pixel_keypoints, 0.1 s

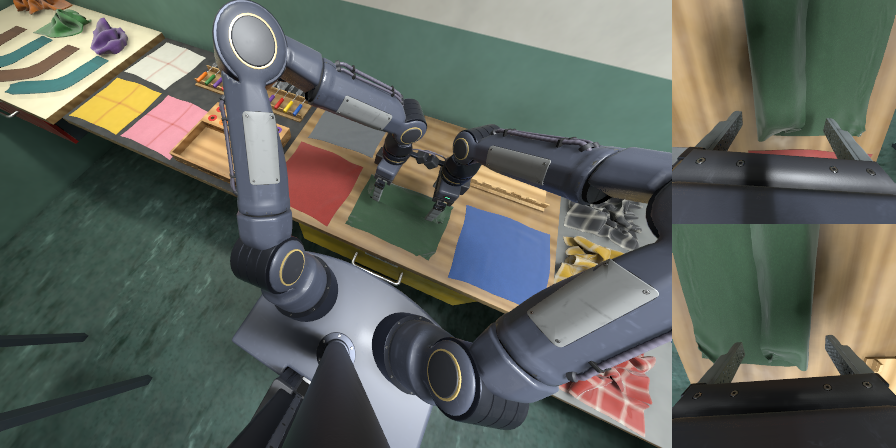R 282 -68 661, 0 40 92, 36 -85 38, 105. L 148 -123 684, 0 40 92, -52 78 -34, 105. Base. Head 30 66. Camera 1464, 0 -40 -92

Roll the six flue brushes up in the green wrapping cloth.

R610428526586490523598440520 L560403520542465516557420517 B500500500
